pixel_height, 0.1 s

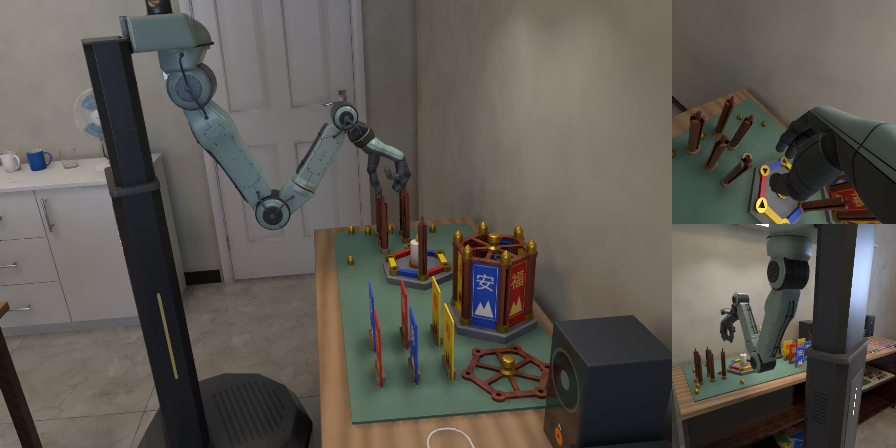R 119 531 1562, 0 100 -1, 98 0 20, 35, tips 19 29 148, 31 83 150, 8 83 150, -13 48 79. Base. Camera 774, -3 38 92, 100 7 0

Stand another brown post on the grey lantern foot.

R383187232501489500500t500500500i500501500m500500500r500500500
